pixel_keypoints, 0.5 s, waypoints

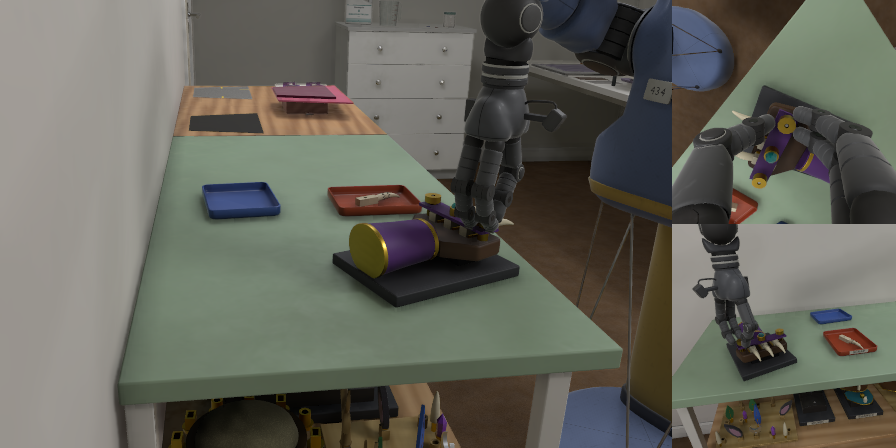R 215 -17 949, -3 94 35, -64 25 -73, 23, tips 0 -23 177, 15 21 177, -15 24 178. Camera 1225, 3 -94 -34

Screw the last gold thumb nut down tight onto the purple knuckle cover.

R659354501658473503642485499t500498500i500503501m500501500
